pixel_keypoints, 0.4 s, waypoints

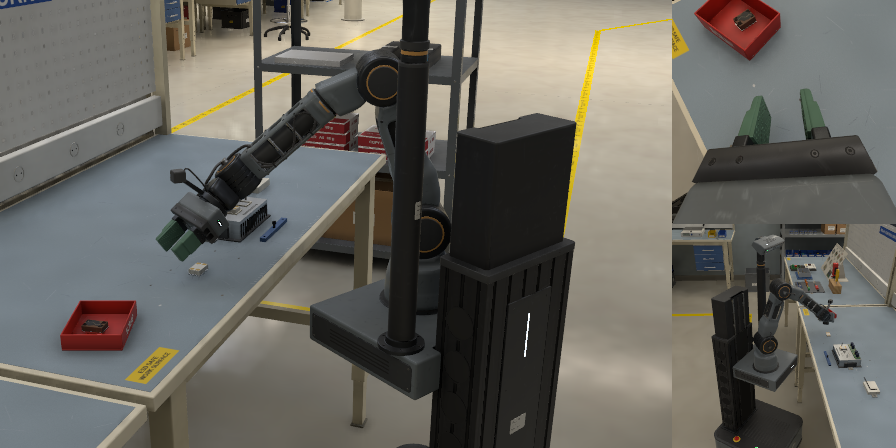R -310 42 1622, -63 72 -30, -71 -38 59, 39. Base. Camera 700, 1 -94 -35

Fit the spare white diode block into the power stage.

R387442556377519551351509541 B500500500
